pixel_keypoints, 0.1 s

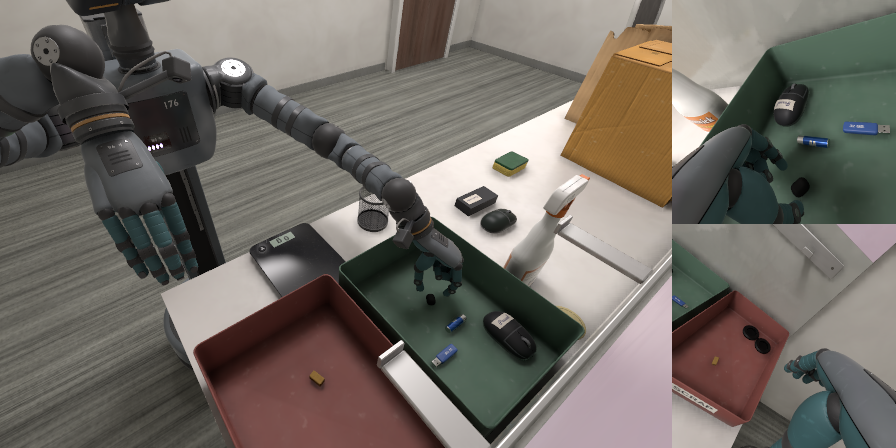R -214 17 452, -1 73 68, 59 56 -59, 96, tips 15 -12 123, 21 106 124, 4 106 125, -13 107 122, -28 104 102. L 204 134 725, -5 83 55, -97 -17 16, 24, tips 15 -20 125, 15 -73 125, 6 -44 74, -10 -40 66, -22 -39 59. Camera 634, 1 -73 -68

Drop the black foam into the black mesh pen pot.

R300400499322482500350560500 L608536509586601507604608508t500501500i500500501m500500499r500500500l500500499
